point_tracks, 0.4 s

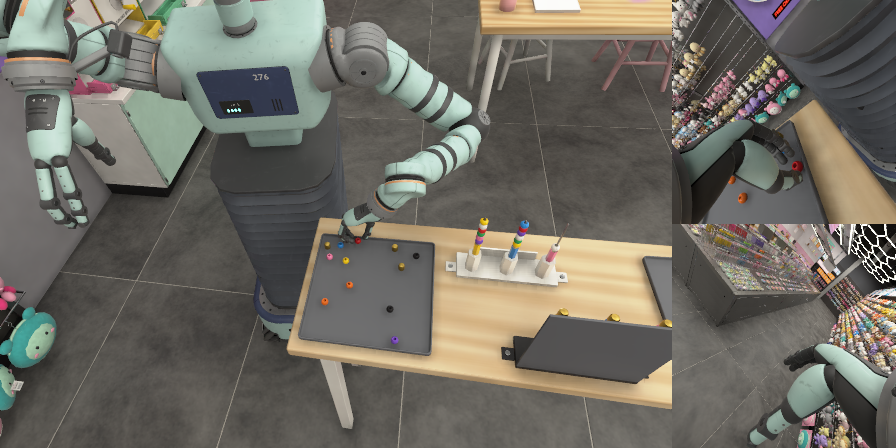R -291 -44 506, 9 62 78, -3 79 -62, 81, tips 13 -10 103, 18 89 104, 3 90 105. L 50 28 949, 9 62 78, 99 -11 -2, 18, tips 13 -24 105, 20 -54 105, 5 -54 105. Base. Camera 1592, -9 -62 -78
0: (26.3, 102.5, 0.412)
1: (107.9, 157.5, 0.537)
2: (75.8, 219.1, 0.475)
3: (0.013, -0.010, 0.103)
4: (0.018, 0.089, 0.104)
5: (0.003, 0.090, 0.105)
10: (354.3, 200.3, 0.856)
11: (365.4, 234.4, 0.949)
12: (348.8, 236.3, 0.950)
13: (0.013, -0.024, 0.105)
14: (0.020, -0.054, 0.105)
15: (0.005, -0.054, 0.105)
base: (0.000, 0.000, 0.000)

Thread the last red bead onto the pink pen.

0: (26.2, 102.2, 0.412)
1: (107.8, 157.4, 0.536)
2: (75.7, 218.9, 0.474)
10: (354.5, 204.2, 0.866)
11: (361.7, 238.1, 0.959)
12: (353.0, 239.1, 0.960)
13: (0.013, -0.033, 0.105)
14: (0.020, -0.049, 0.105)
15: (0.005, -0.047, 0.105)
